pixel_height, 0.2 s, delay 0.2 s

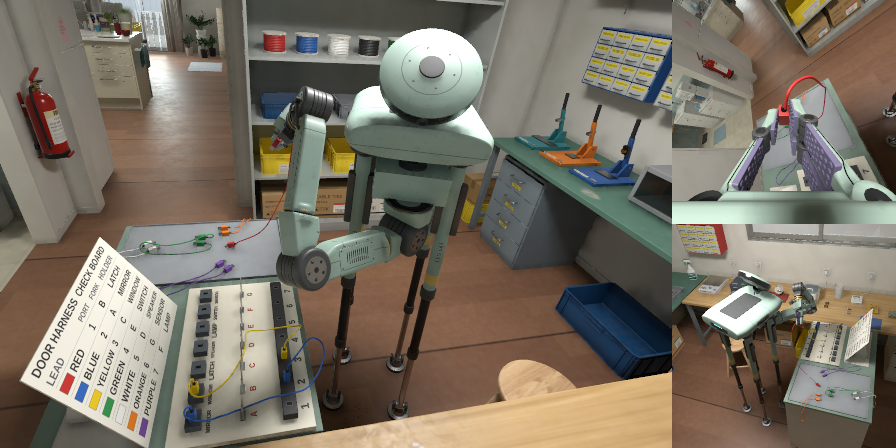R -131 387 1032, -41 60 69, 80 60 -5, 13. Base. Camera 861, 4 54 84, 100 -7 0

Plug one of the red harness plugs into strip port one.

R299167431521502477487 B500500500
